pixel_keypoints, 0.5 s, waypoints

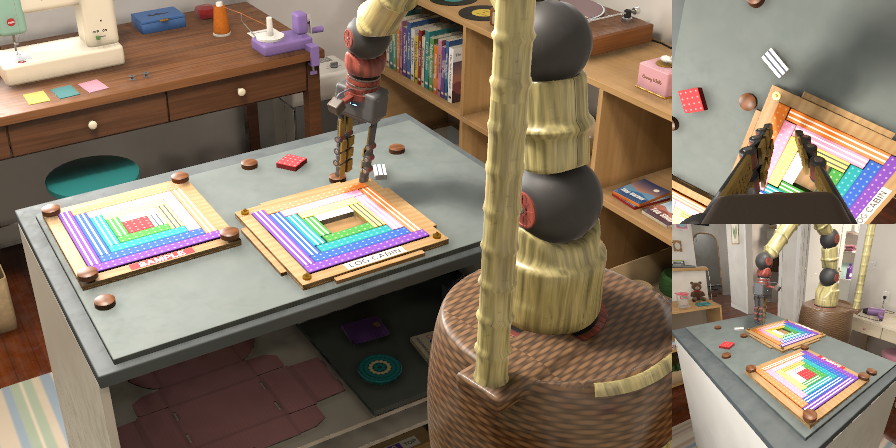R 36 -110 1867, -8 83 56, 82 37 -44, 35. Base. Camera 920, -3 -87 -50

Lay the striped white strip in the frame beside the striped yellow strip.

R541308557527388545554388557 B500500500
